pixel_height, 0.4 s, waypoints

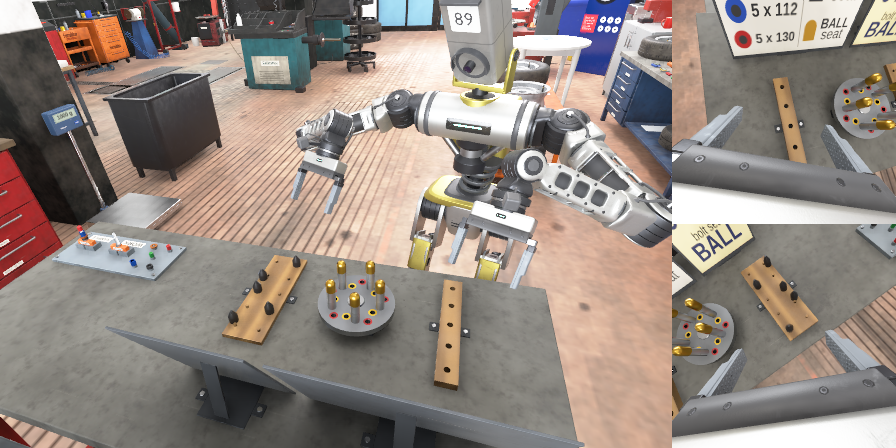R -90 497 839, -38 82 -43, -75 0 66, 110. L 257 495 551, -37 82 -44, -77 0 64, 110. Base. Camera 680, -3 56 83, 100 5 0

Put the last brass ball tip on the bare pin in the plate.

R309200184500502500500 L482269185 B500500500
